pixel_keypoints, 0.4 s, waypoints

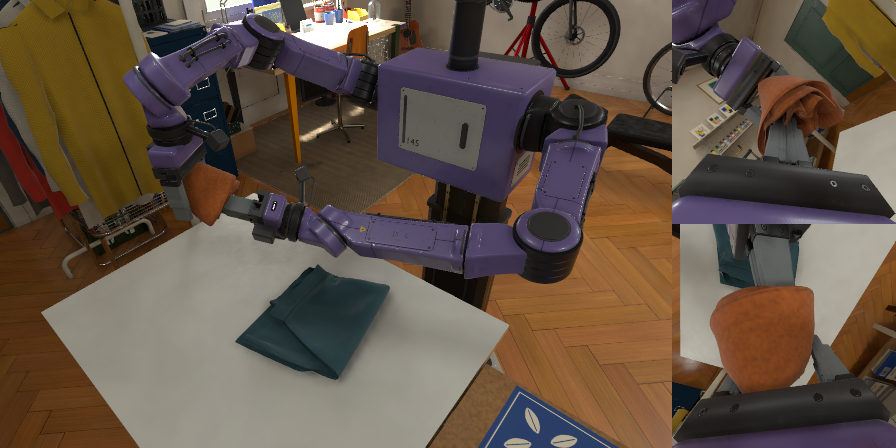R -257 -42 754, 5 79 61, -18 60 -78, 69. L -209 -38 741, -97 -24 5, -5 37 93, 4. Base. Camera 1567, -5 -80 -60

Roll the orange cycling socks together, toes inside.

R342370512373435523345487498 L447491500384470497381464503 B500500500
